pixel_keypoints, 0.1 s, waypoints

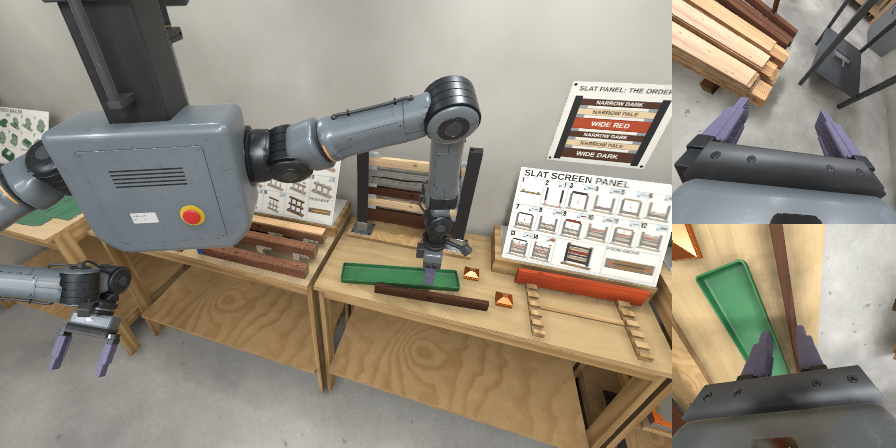R 285 158 1042, 5 81 59, -25 58 -77, 34. L -597 333 790, -17 94 -29, -98 -19 -5, 94. Base. Camera 840, -4 -81 -58

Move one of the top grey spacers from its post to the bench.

R590504506586543505585559505 L263633499219706500268718501 B500500500
